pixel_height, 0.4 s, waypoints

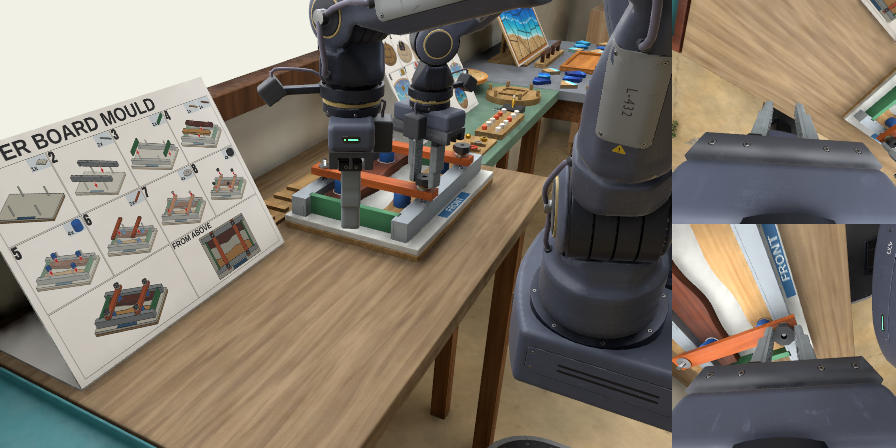R 148 408 986, 0 100 0, 70 0 -71, 29. L 17 323 676, 0 100 0, 2 0 100, 31. Base. Camera 515, 0 45 89, 100 0 0

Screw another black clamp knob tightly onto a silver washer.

R424176107500580500471 B500500500
